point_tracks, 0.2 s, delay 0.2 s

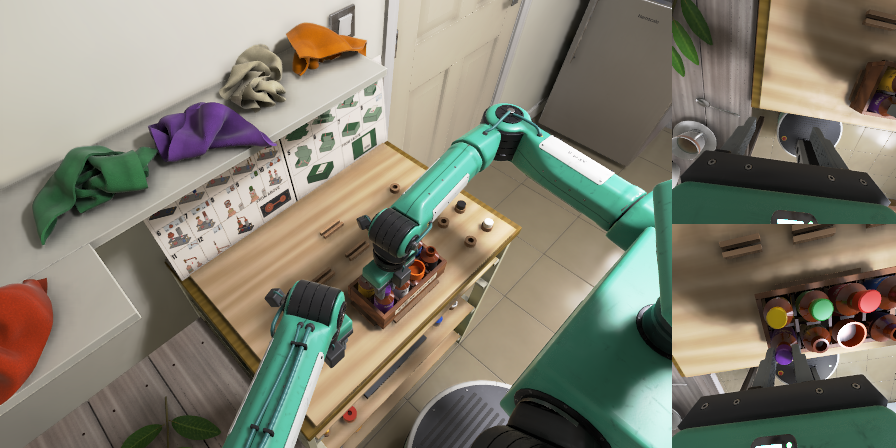R 109 142 940, 2 61 79, 73 -55 40, 23. L -24 250 783, 3 62 79, 73 -55 40, 80. Base. Camera 953, -3 -62 -79
0: (388.9, 258.1, 0.845)
1: (377.6, 293.8, 0.931)
2: (391.2, 281.7, 0.949)
10: (317.8, 332.3, 0.689)
11: (341.7, 341.5, 0.803)
12: (301.0, 378.6, 0.763)
base: (0.000, 0.000, 0.000)

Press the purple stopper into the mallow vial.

0: (388.6, 255.8, 0.841)
1: (379.6, 290.4, 0.929)
2: (389.7, 281.4, 0.942)
10: (316.9, 331.9, 0.689)
11: (341.0, 341.2, 0.804)
12: (300.3, 378.2, 0.764)
